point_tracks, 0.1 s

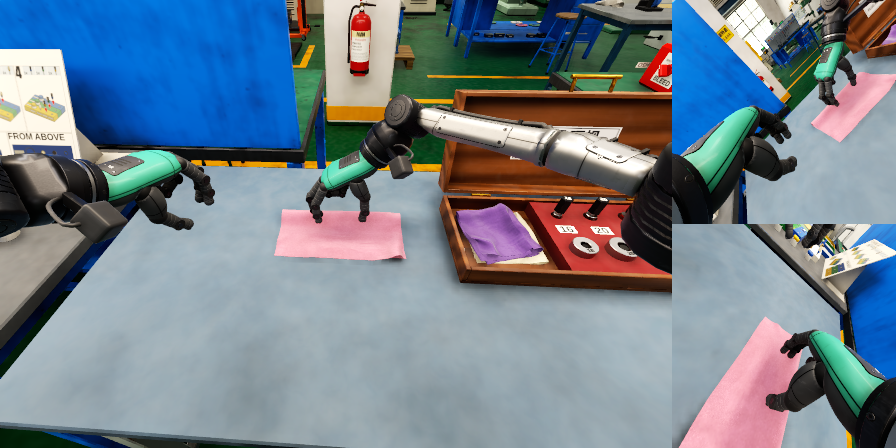R 9 -17 583, 0 72 69, -100 -4 5, 70, tips 15 4 124, 24 89 125, 6 89 125, -10 40 66, -21 39 59. L -212 -22 442, 14 45 88, -37 85 -38, 29, tips 15 -25 124, 24 -69 125, 6 -69 125, -10 -41 66, -22 -40 59. Base. Head 4 36. Camera 443, -1 -72 -70
0: (339.9, 161.9, 0.501)
1: (362.2, 215.5, 0.581)
2: (316.7, 213.7, 0.585)
3: (0.015, 0.004, 0.124)
4: (0.024, 0.089, 0.125)
5: (0.006, 0.089, 0.125)
6: (-0.010, 0.040, 0.066)
7: (-0.021, 0.039, 0.059)
10: (133.9, 156.0, 0.336)
11: (183.9, 222.1, 0.432)
12: (202.0, 194.9, 0.451)
13: (0.015, -0.025, 0.124)
14: (0.024, -0.069, 0.125)
15: (0.006, -0.069, 0.125)
16: (-0.010, -0.041, 0.066)
17: (-0.022, -0.040, 0.059)
base: (0.000, 0.000, 0.000)
head: (0.071, 0.627)

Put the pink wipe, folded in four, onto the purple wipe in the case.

0: (340.5, 164.5, 0.505)
1: (362.6, 217.4, 0.585)
2: (317.3, 215.6, 0.589)
4: (0.023, 0.089, 0.125)
10: (134.0, 156.0, 0.336)
11: (184.0, 222.1, 0.432)
12: (202.0, 195.0, 0.451)
13: (0.015, -0.024, 0.125)
17: (-0.021, -0.040, 0.059)
